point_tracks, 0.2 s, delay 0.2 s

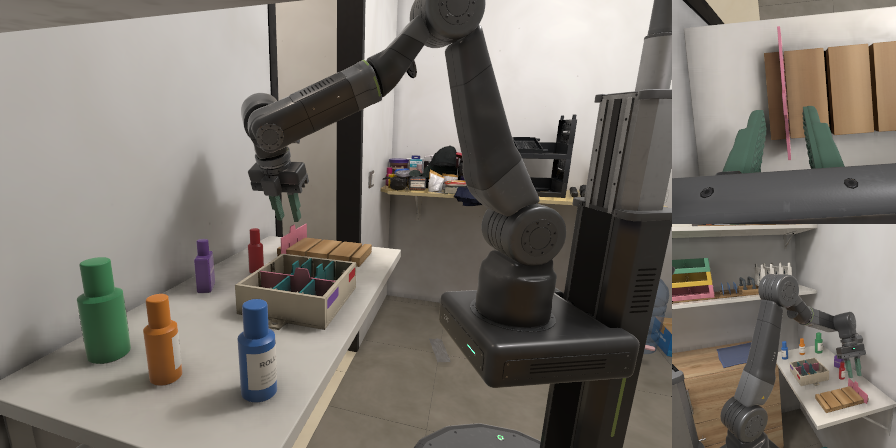R -105 -21 858, 14 79 59, 94 8 -33, 30. Camera 284, 0 -97 -25
0: (274.8, 165.4, 0.786)
1: (277.1, 212.7, 0.866)
2: (297.8, 214.3, 0.850)

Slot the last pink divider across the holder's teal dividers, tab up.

0: (275.5, 166.9, 0.788)
1: (277.7, 214.0, 0.867)
2: (298.3, 215.7, 0.851)
